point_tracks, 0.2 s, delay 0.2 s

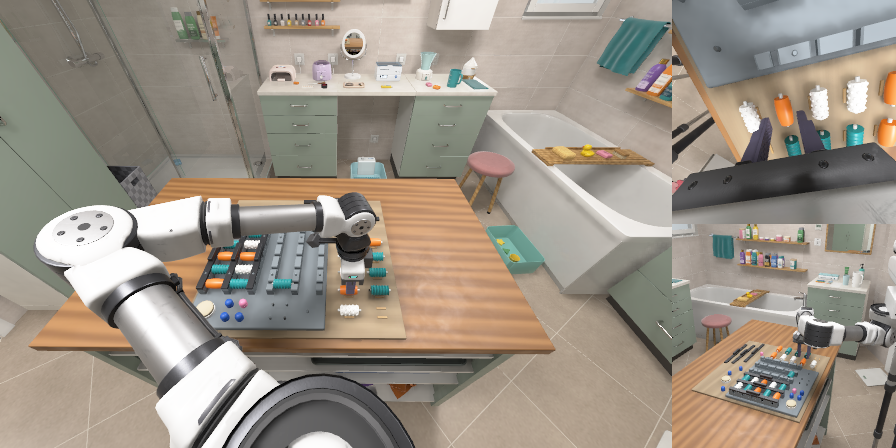R 34 143 608, 0 72 70, 0 -70 72, 36. Base. Camera 589, 0 -71 -70
0: (351.1, 249.8, 0.525)
1: (349.4, 290.9, 0.588)
2: (348.5, 271.4, 0.628)
base: (0.000, 0.000, 0.000)

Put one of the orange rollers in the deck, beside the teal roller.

0: (349.9, 258.3, 0.547)
1: (348.5, 297.0, 0.610)
2: (347.6, 277.8, 0.650)
